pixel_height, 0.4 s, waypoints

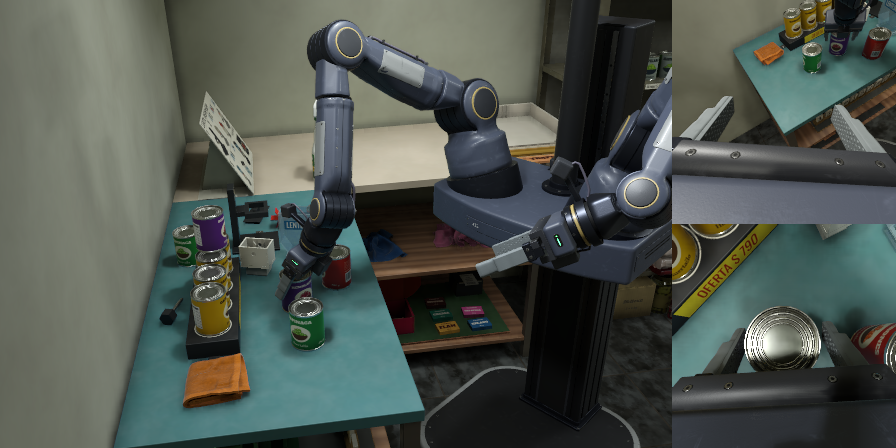R -119 710 1162, -40 87 27, 55 0 83, 83. L 219 483 840, -83 51 24, 41 24 88, 110. Base. Camera 766, -2 44 90, 100 4 0

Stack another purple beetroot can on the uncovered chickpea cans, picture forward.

R294284052499500500460 L493257283500500500500 B500500500
